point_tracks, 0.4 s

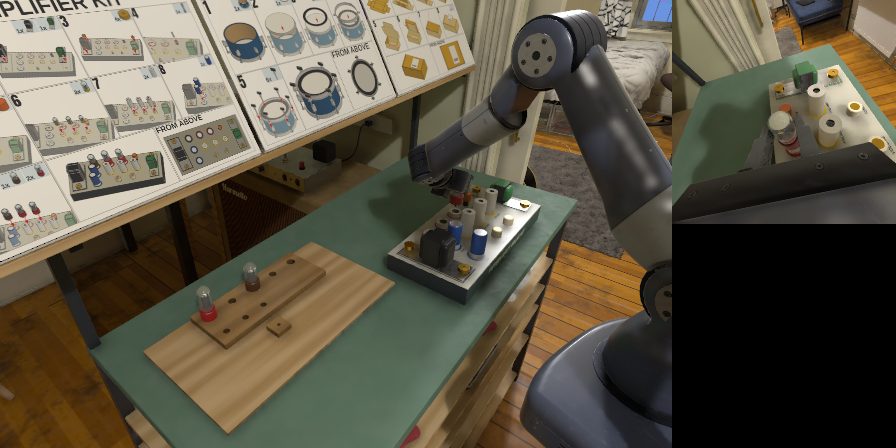R 304 -95 1081, 52 13 84, 78 32 -54, 32. Base. Camera 647, -2 -84 -54
0: (441.2, 174.4, 0.980)
1: (446.9, 182.5, 1.094)
2: (466.1, 188.1, 1.067)
base: (0.000, 0.000, 0.000)

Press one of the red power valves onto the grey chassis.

0: (441.4, 177.2, 0.984)
1: (449.5, 185.6, 1.095)
2: (463.8, 189.9, 1.074)
